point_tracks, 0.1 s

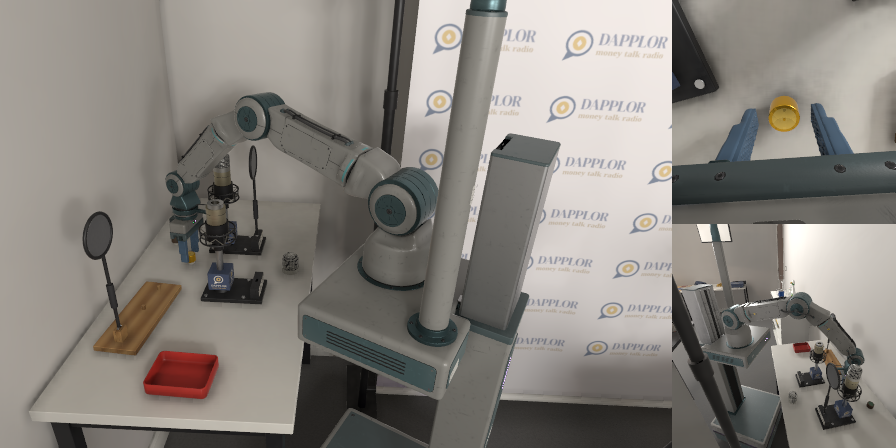R -425 84 1411, -5 89 46, -20 44 -87, 52. Base. Camera 786, 4 -88 -47
0: (185.2, 215.0, 1.356)
1: (194.7, 245.8, 1.442)
2: (183.2, 258.1, 1.380)
base: (0.000, 0.000, 0.000)

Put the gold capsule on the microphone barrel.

0: (185.7, 218.4, 1.361)
1: (195.0, 248.9, 1.448)
2: (183.5, 261.3, 1.385)
